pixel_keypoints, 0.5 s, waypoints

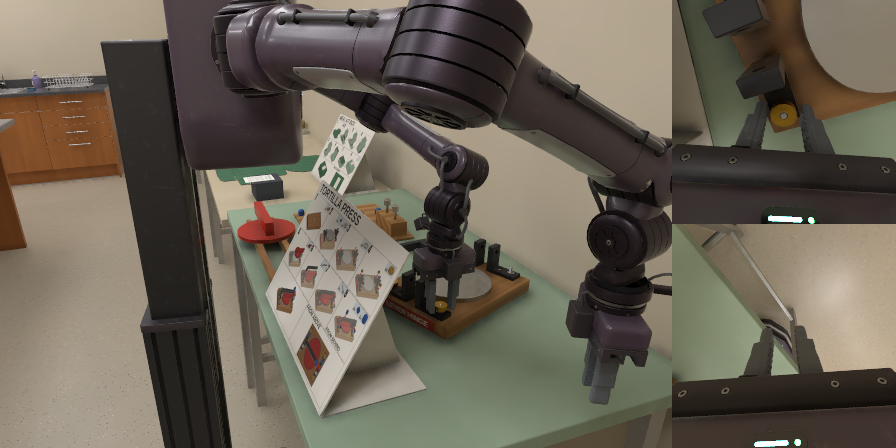R 331 206 625, 2 93 37, -19 37 -91, 22. L 210 161 982, 2 93 37, 96 -12 25, 35. Base. Camera 1396, -2 -93 -37

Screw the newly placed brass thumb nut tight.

R775616501752722500762755500 L607537500604615502602622498 B500500500
